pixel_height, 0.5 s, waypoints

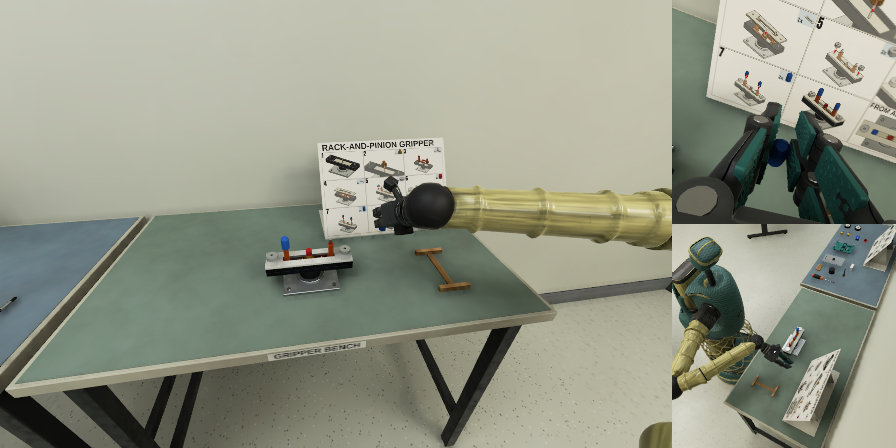R 126 362 616, -19 57 80, 97 0 24, 17. Head -14 32. Camera 489, 0 53 85, 100 0 0

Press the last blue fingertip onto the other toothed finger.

R345218156499493500483
